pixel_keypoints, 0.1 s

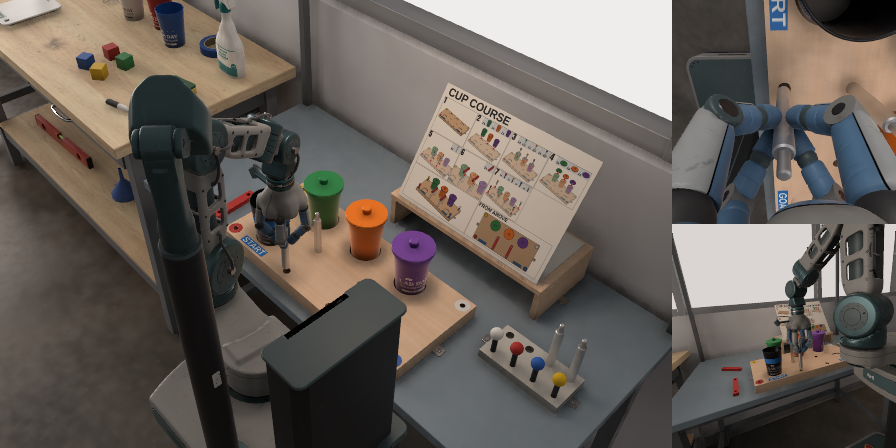R -117 31 1615, 0 74 68, 100 4 -4, 12, tips 0 -16 156, 16 0 157, 0 15 157, -15 0 157. Base. Camera 1226, 0 -74 -68

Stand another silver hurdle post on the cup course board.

R446462503444521503453521503t500511495i481498489m500481489r519498489 B500500500
